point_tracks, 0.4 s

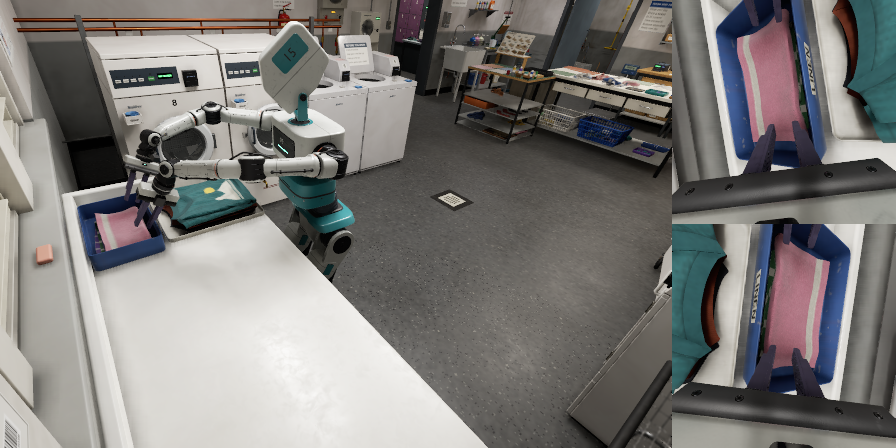R -834 -104 1441, -34 93 10, -68 -17 -71, 30. L -716 -2 1307, -58 73 37, 68 17 71, 31. Base. Camera 1731, 6 -82 -57
0: (139.7, 169.8, 1.429)
1: (137.9, 199.0, 1.459)
2: (124.5, 196.2, 1.423)
10: (154.8, 197.9, 1.262)
11: (149.7, 223.5, 1.325)
12: (134.8, 221.1, 1.288)
base: (0.000, 0.000, 0.000)

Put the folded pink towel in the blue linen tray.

0: (140.4, 162.9, 1.418)
1: (139.7, 192.7, 1.451)
2: (124.6, 189.5, 1.411)
10: (156.0, 190.6, 1.251)
11: (152.0, 216.9, 1.317)
12: (135.6, 214.2, 1.277)
